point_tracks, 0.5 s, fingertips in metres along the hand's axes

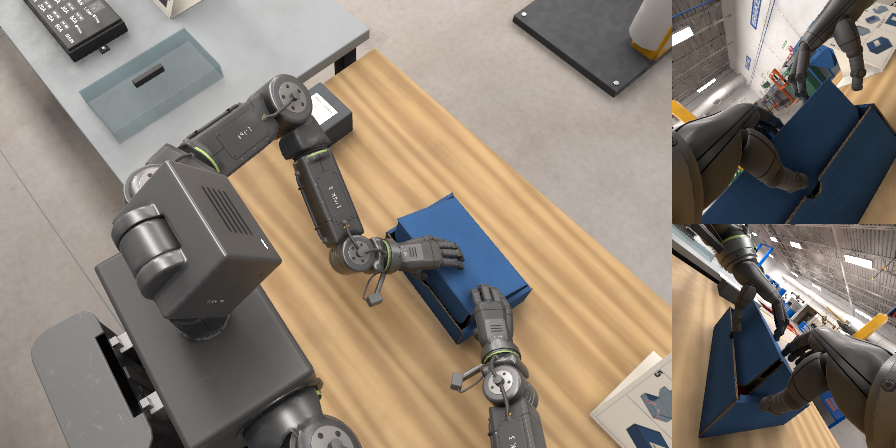R 263 164 1142, 2 -4 100, -5 -100 -4, 62, tips 13 2 104, 17 76 106, 3 76 105, -10 77 102, -23 78 91. L 204 90 1191, 53 32 78, -84 34 43, 63, tips 13 -2 104, 17 -78 105, 3 -76 105, -11 -77 102, -23 -78 91. Base. Camera 2034, -4 -44 -90
0: (490.8, 324.3, 1.022)
1: (476.9, 333.1, 1.143)
2: (475.2, 289.5, 1.141)
3 thumb: (0.013, 0.002, 0.104)
4 index: (0.017, 0.076, 0.106)
5 middle: (0.003, 0.076, 0.105)
6 ring: (-0.010, 0.077, 0.102)
7 little: (-0.023, 0.078, 0.091)
10: (413.6, 252.4, 1.097)
11: (421.2, 276.0, 1.209)
12: (460.1, 263.0, 1.173)
13 thumb: (0.013, -0.002, 0.104)
14 index: (0.017, -0.078, 0.105)
15 middle: (0.003, -0.076, 0.105)
16 ring: (-0.011, -0.077, 0.102)
17 little: (-0.023, -0.078, 0.091)
base: (0.000, 0.000, 0.000)

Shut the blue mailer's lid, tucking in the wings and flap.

0: (491.3, 325.2, 1.025)
1: (477.2, 334.0, 1.146)
2: (475.1, 290.5, 1.144)
3 thumb: (0.013, 0.003, 0.104)
4 index: (0.018, 0.076, 0.106)
5 middle: (0.003, 0.077, 0.105)
10: (398.9, 238.4, 1.082)
11: (405.2, 264.2, 1.193)
12: (440.7, 255.2, 1.165)
13 thumb: (0.013, -0.009, 0.105)
14 index: (0.017, -0.073, 0.106)
15 middle: (0.003, -0.075, 0.105)
16 ring: (-0.011, -0.072, 0.102)
17 little: (-0.023, -0.073, 0.092)
